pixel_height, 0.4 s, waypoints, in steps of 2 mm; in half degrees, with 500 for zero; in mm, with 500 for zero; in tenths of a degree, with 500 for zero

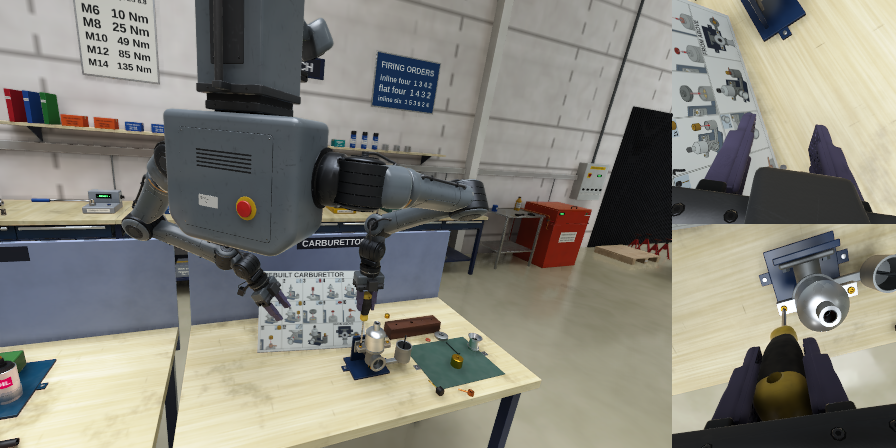R 149 552 945, 0 100 0, 97 0 25, 34. L -138 606 961, 58 81 9, -30 31 -90, 50. Base. Camera 841, 2 27 96, 100 -9 0

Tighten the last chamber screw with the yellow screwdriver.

R365305144500510501466 L282310117 B500500500
